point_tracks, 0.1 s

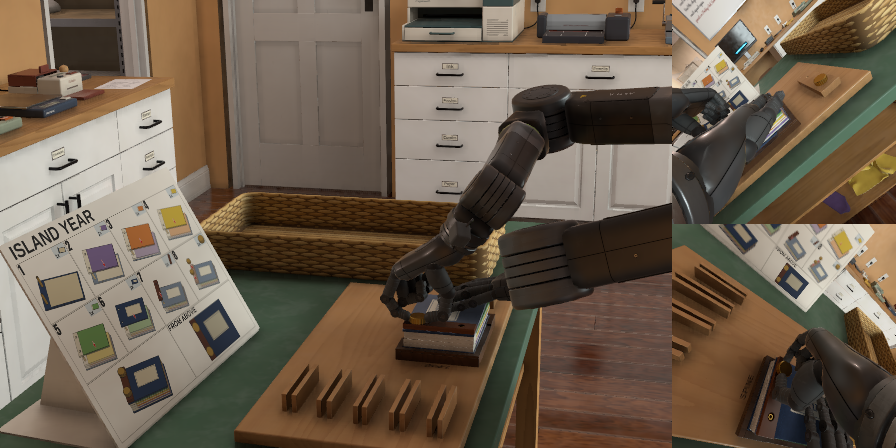R 120 145 1543, 3 96 29, -93 -8 36, 11, tips 17 29 107, 17 64 109, 7 45 63, -10 42 56, -22 42 51. L 257 168 1619, -23 88 41, 85 39 -36, 30, tips 55 -104 75, 26 -143 97, 5 -153 102, -18 -145 97, -40 -121 88. Base. Camera 667, -3 -96 -29
0: (416.5, 243.8, 1.508)
1: (426.8, 323.0, 1.537)
2: (406.7, 320.5, 1.548)
3: (0.017, 0.029, 0.107)
4: (0.017, 0.064, 0.109)
5: (0.007, 0.045, 0.063)
6: (-0.010, 0.042, 0.056)
7: (-0.022, 0.042, 0.051)
10: (525.8, 264.7, 1.569)
11: (516.9, 339.1, 1.610)
12: (487.6, 325.4, 1.628)
13: (0.055, -0.104, 0.075)
14: (0.026, -0.143, 0.097)
15: (0.005, -0.153, 0.102)
16: (-0.018, -0.145, 0.097)
17: (-0.040, -0.121, 0.088)
base: (0.000, 0.000, 0.000)

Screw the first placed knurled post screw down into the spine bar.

0: (416.3, 244.4, 1.508)
1: (421.6, 324.1, 1.536)
2: (412.2, 320.3, 1.551)
3: (0.018, 0.039, 0.102)
4: (0.020, 0.049, 0.101)
5: (0.007, 0.045, 0.062)
10: (525.1, 265.8, 1.570)
11: (516.4, 340.0, 1.611)
12: (488.9, 327.5, 1.628)
13: (0.056, -0.104, 0.075)
15: (0.004, -0.147, 0.109)
17: (-0.040, -0.123, 0.085)
